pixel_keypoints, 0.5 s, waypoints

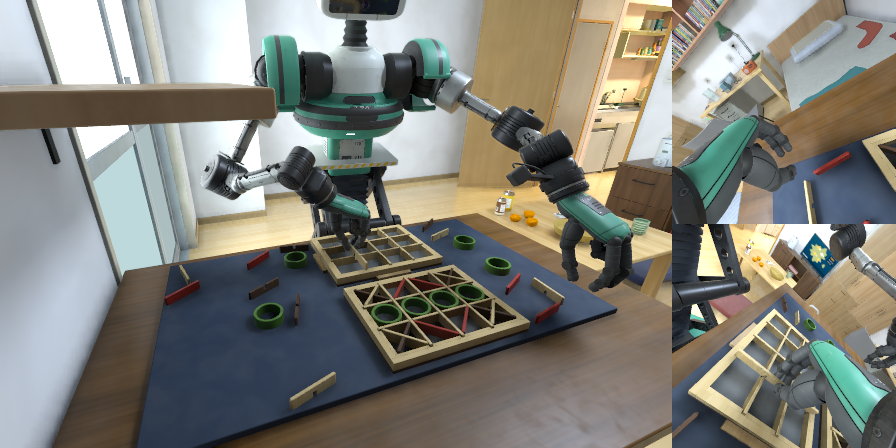R 33 45 736, 9 91 40, 90 -24 35, 0, tips 15 39 124, 24 54 125, 5 53 125, -10 43 55, -22 42 51. L 410 89 543, 4 94 33, -51 -26 82, 19, tips 15 -30 124, 23 -63 125, 6 -64 125, -10 -40 66, -21 -39 59. Base. Camera 384, -1 -92 -40

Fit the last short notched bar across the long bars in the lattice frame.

R509457505509535503519531506t500517493i498492497m500490495r500499500l500500500 L763475500732571504762587496t500500500i501499500m500500500r500500500l500500500 B500500500
